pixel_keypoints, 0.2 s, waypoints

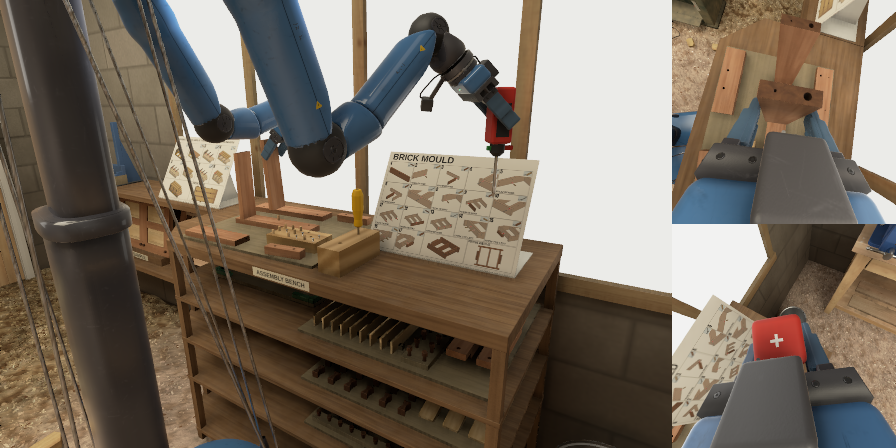R 334 -208 859, 72 65 23, 4 29 -96, 46. L -202 -229 1398, -52 63 58, 54 -28 80, 63. Base. Camera 455, -3 -95 -30

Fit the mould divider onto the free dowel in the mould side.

R627276499661340494672343505 L456365511445401508430406514 B500500500
